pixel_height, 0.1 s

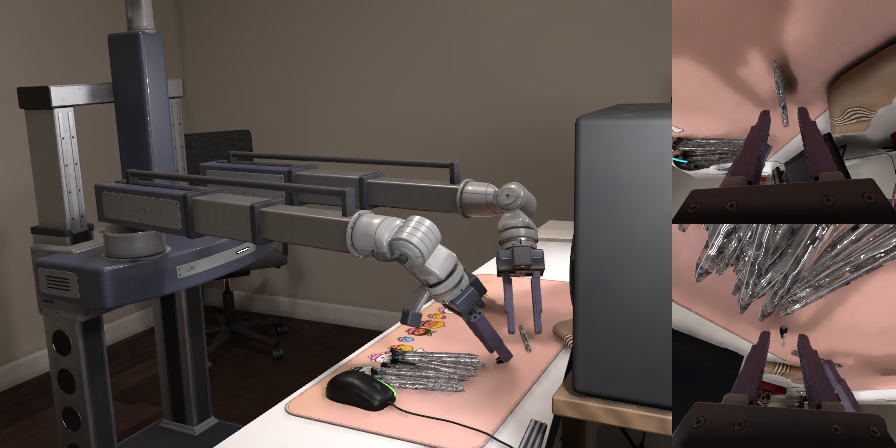R 237 452 1165, 55 81 19, -32 0 95, 33. L 304 452 1264, -7 82 -58, 99 0 -12, 33. Camera 479, -1 20 98, 100 5 0

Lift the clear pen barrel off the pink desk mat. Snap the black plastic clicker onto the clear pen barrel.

R497352020497499506487 L523330020507500499487
